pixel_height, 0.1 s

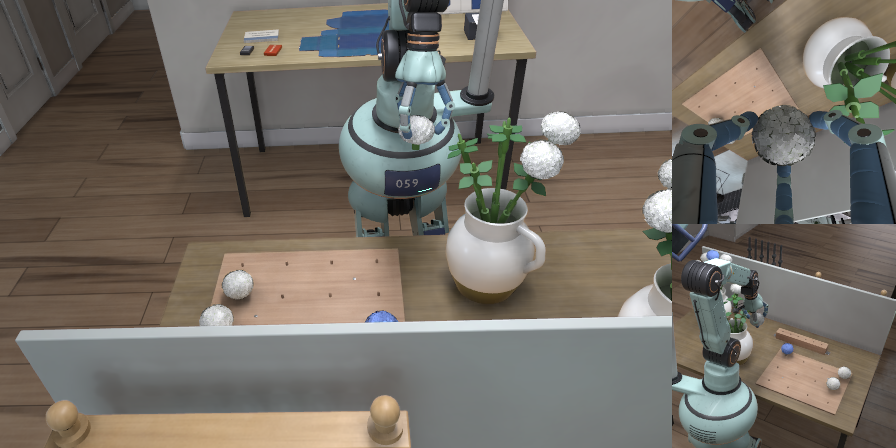R 129 558 992, -7 97 -25, 48 -19 -86, 66, tips 0 -42 147, 36 20 146, -35 20 147. Base. Camera 930, -4 63 78, 100 6 0

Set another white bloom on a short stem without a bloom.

R433104410497500500485t500505499i493496498m508495499 B500500500
